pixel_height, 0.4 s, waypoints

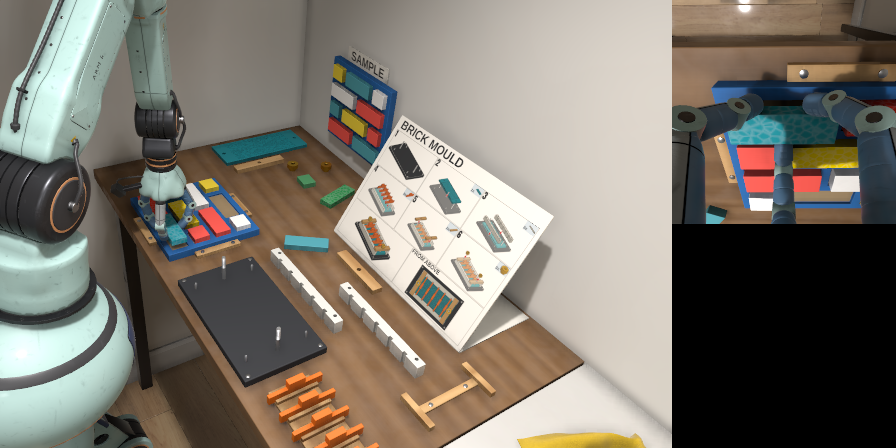R -285 802 1062, 0 100 0, -6 0 100, 42, tips 0 -28 146, 24 13 146, -28 16 147. Base. Camera 844, 5 58 81, 100 -9 0

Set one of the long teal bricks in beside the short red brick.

R166228034500500500485t500503499i496500499m505496499 B500500500
